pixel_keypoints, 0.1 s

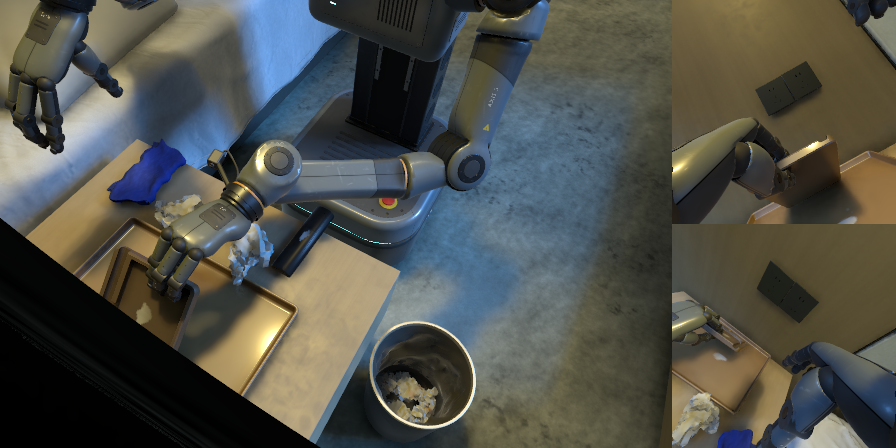R -344 -150 630, -5 55 83, -49 71 -51, 96, tips 17 -13 122, 29 106 124, 6 107 125, -18 107 121. L -237 76 638, -54 80 27, 28 -12 95, 2, tips 17 -36 124, 24 -55 125, 6 -54 125, -13 -55 120. Camera 696, 5 -56 -83

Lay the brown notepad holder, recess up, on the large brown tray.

R206217500 L372476516342573527329581522t500500500i500498500m500498500r500498500
